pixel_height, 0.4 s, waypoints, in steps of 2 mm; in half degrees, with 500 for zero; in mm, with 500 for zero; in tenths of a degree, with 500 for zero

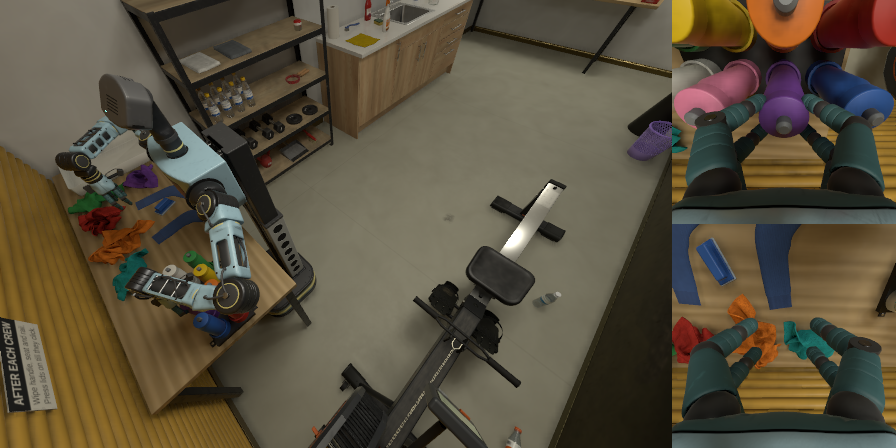R -971 767 671, 0 100 0, 71 0 -71, 53, tips 19 -35 131, 19 35 131, -19 34 131, -19 -34 131. L -595 874 256, 1 100 0, 70 0 -71, 34, tips 19 25 130, 19 -25 130, -19 -25 130, -19 24 131. Base. Camera 1869, -4 83 56, 100 5 0

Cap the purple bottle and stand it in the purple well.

R121200551500500500501t501500499i500500500m500500500r500500500 L187302494500500500485t499477492i500535484m500534484r500465482 B500500500
